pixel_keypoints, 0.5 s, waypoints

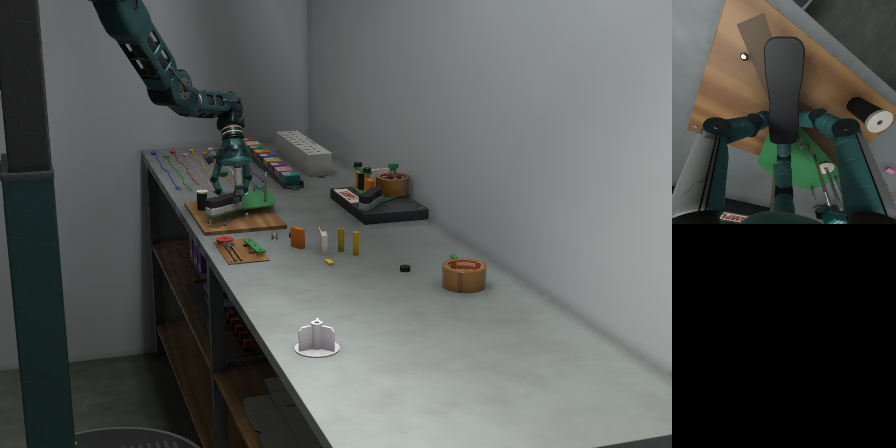R -276 -76 2688, -4 95 32, -33 -31 89, 30, tips 0 -25 152, 21 12 152, -18 11 152. Base. Camera 1526, 0 -96 -27

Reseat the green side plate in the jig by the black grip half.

R397389499399456502396451497t500528484i466479474m532482476 B500500499
